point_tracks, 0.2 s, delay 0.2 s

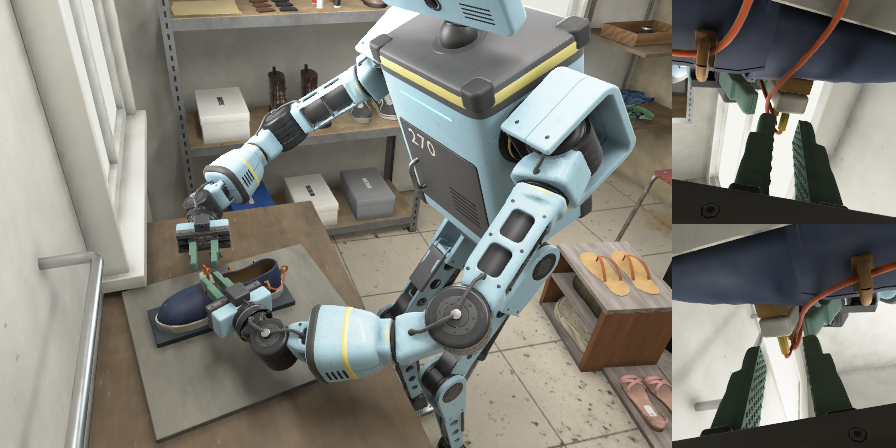R -268 78 1056, 21 55 -81, 98 -10 19, 29. L -239 111 1009, -66 -45 60, -75 37 -55, 15. Base. Camera 784, 2 -83 -56
0: (202.8, 228.8, 1.153)
1: (190.8, 263.0, 1.051)
2: (215.6, 260.2, 1.060)
10: (245.9, 314.8, 0.936)
11: (203.5, 284.3, 0.999)
12: (219.6, 276.6, 1.019)
base: (0.000, 0.000, 0.000)

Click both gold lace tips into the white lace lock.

0: (202.5, 208.9, 1.181)
1: (189.2, 242.6, 1.080)
2: (218.9, 241.1, 1.095)
10: (261.6, 320.4, 0.896)
11: (211.6, 292.6, 0.956)
12: (239.8, 281.1, 0.991)
